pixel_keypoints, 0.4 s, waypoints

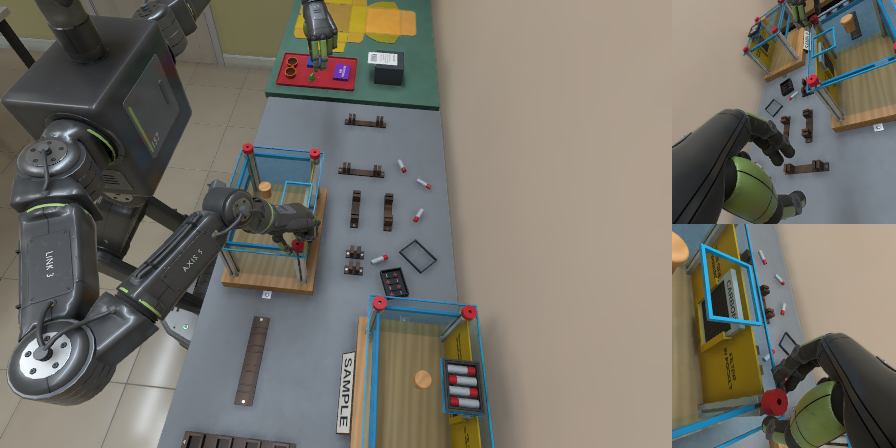R -81 39 781, 14 68 72, 75 -55 37, 35, tips 15 21 124, 24 71 126, 6 71 125, -10 40 61, -22 40 55. L -54 -445 987, 0 62 79, -33 -74 58, 34, tips 15 -22 125, 24 -72 125, 7 -71 125, -10 -40 66, -21 -39 60. Base. Camera 892, 3 -55 -83

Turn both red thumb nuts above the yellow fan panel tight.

R449465497453534499471515496t500501500i500500500m500500500r500500504l501500502 L477187500476249502482265498t500500500i500500500m500499500r500500500l500500500 B500500500
